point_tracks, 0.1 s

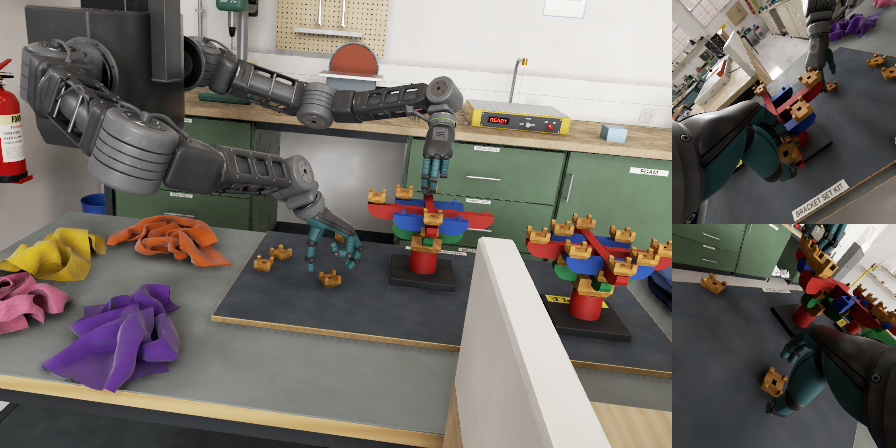R -11 83 1218, -7 94 34, 92 -7 38, 70, tips 15 4 125, 24 89 126, 6 89 126, -10 40 66. L 217 -88 1357, -4 94 33, 18 -32 93, 32, tips 15 -21 124, 24 -68 125, 6 -67 125, -10 -42 56. Base. Camera 549, 7 -94 -34
0: (333.8, 208.4, 1.178)
1: (309.3, 264.9, 1.201)
2: (349.5, 260.9, 1.235)
3: (0.015, 0.004, 0.125)
4: (0.024, 0.089, 0.126)
5: (0.006, 0.089, 0.126)
6: (-0.010, 0.040, 0.066)
10: (433.4, 133.9, 1.317)
11: (428.9, 182.3, 1.381)
12: (428.2, 188.2, 1.333)
13: (0.015, -0.021, 0.124)
14: (0.024, -0.068, 0.125)
15: (0.006, -0.067, 0.125)
16: (-0.010, -0.042, 0.056)
base: (0.000, 0.000, 0.000)

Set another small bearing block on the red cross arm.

0: (333.5, 212.6, 1.181)
1: (312.1, 268.6, 1.207)
2: (346.3, 265.1, 1.236)
3: (0.015, 0.015, 0.125)
4: (0.024, 0.078, 0.126)
5: (0.006, 0.077, 0.126)
10: (433.3, 134.2, 1.317)
11: (428.7, 183.4, 1.374)
12: (428.2, 187.6, 1.340)
13: (0.016, -0.027, 0.123)
14: (0.024, -0.066, 0.125)
15: (0.006, -0.064, 0.124)
